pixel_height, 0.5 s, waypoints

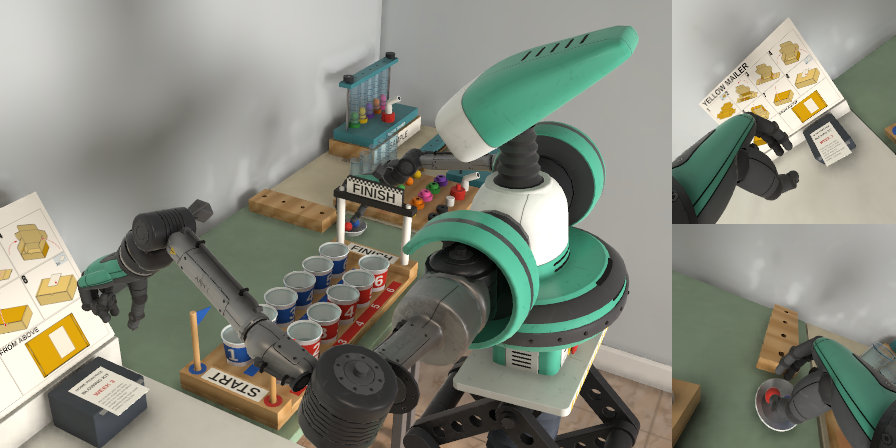R 50 942 1750, -31 95 -10, -75 -17 64, 27, tips 15 25 124, 24 68 126, 6 68 126, -10 40 66, -22 40 59. L -304 687 943, -5 100 2, 87 5 -48, 28, tips 15 -25 124, 24 -68 125, 6 -69 125, -10 -40 66, -21 -39 59. Base. Camera 998, 1 49 87, 100 -2 0

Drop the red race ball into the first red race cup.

R347223024500500500501t500500500i500500500m500500500r500500500l500500500 L120315311500500500499t500500500i500500500m500500500r500500499l500499499 B500500500
